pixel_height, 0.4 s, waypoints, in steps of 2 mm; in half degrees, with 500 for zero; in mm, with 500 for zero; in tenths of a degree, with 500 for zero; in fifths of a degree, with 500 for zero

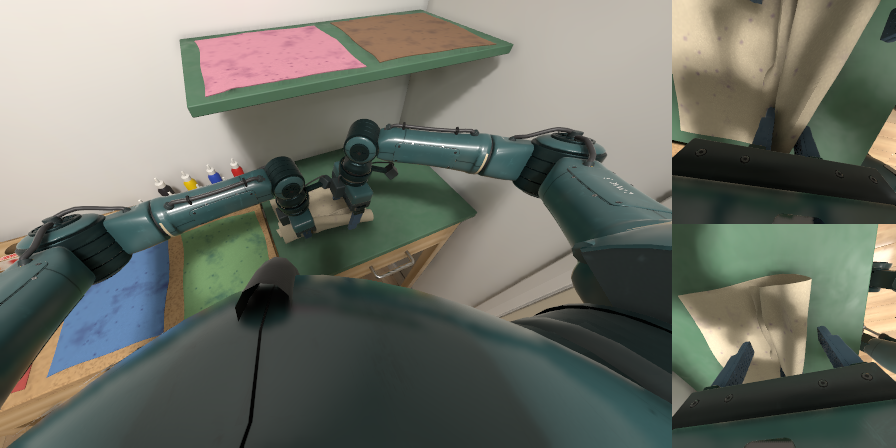R 22 451 371, -13 99 4, 39 9 -92, 89. L -81 492 338, 7 99 13, 39 10 -92, 24. Base. Head -13 54. Camera 1310, 0 81 59, 100 0 0

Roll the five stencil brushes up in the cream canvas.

R343213419499500499500 L304228409500500500498 B500500500
